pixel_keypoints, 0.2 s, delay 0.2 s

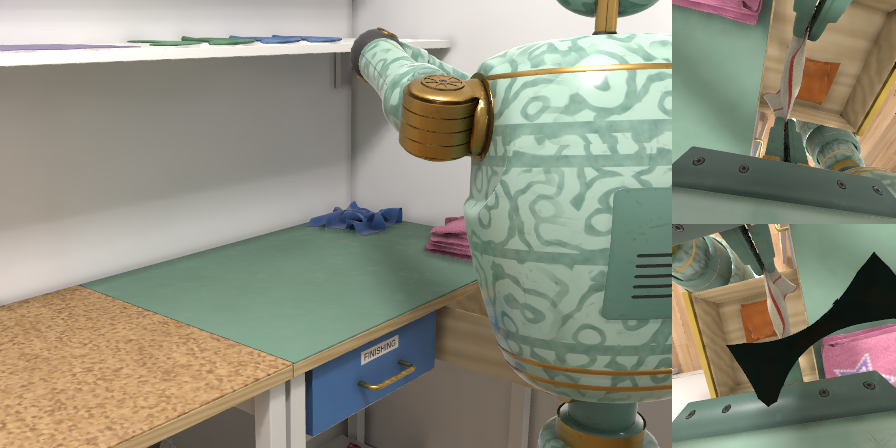R 390 -33 1650, -21 98 1, -77 -18 61, 3. L 319 -13 1565, -2 97 25, 76 17 -62, 4. Base. Camera 1312, 0 -97 -24

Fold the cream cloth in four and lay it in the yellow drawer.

R697413505687499507679498505 L662425505664516505650512507 B500500500
